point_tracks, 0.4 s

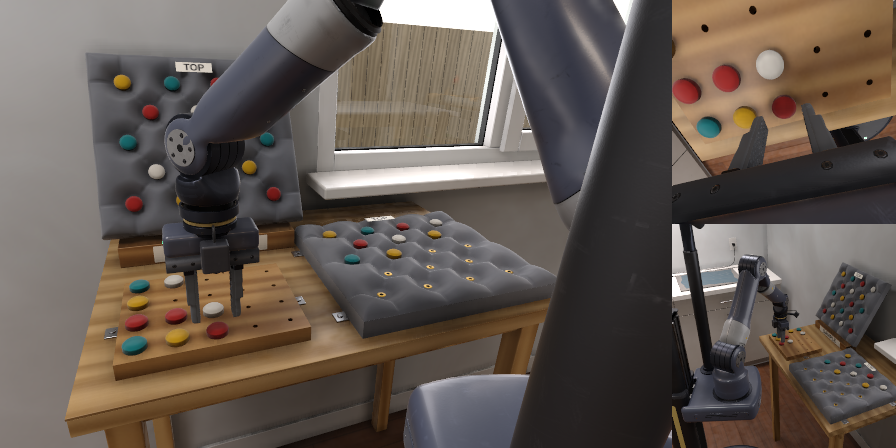R -162 114 554, -5 93 37, 93 -9 36, 41. Base. Camera 359, 5 -93 -37
0: (209.8, 225.4, 0.509)
1: (191.1, 311.5, 0.542)
2: (237.9, 304.1, 0.565)
base: (0.000, 0.000, 0.000)

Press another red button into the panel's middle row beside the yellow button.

0: (211.1, 229.4, 0.513)
1: (192.5, 314.7, 0.547)
2: (238.8, 307.1, 0.569)
